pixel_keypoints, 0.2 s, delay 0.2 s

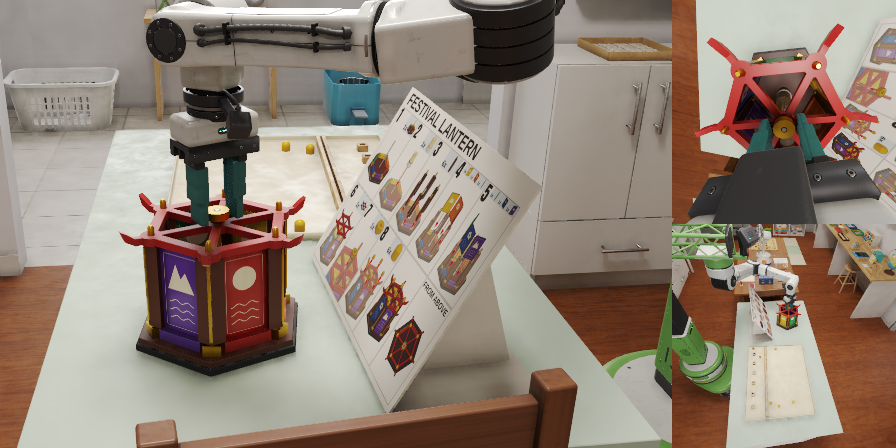R -146 -18 1023, -3 92 39, 81 -21 55, 37. Base. Camera 557, 2 -92 -39

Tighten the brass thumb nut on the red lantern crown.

R378336501377490490385464510 B500500500
